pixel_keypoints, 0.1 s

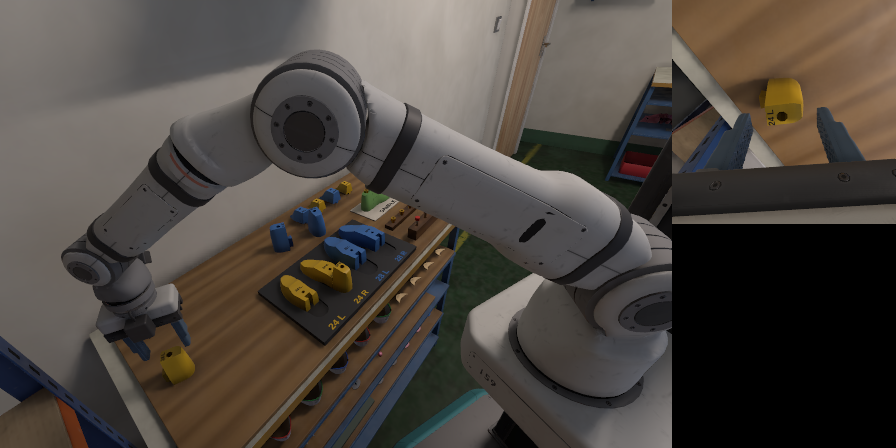R -315 224 561, 7 81 58, 93 -27 27, 59. Base. Camera 589, -8 -81 -58

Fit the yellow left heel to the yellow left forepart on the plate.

R302616504307692503353668503 B500500500
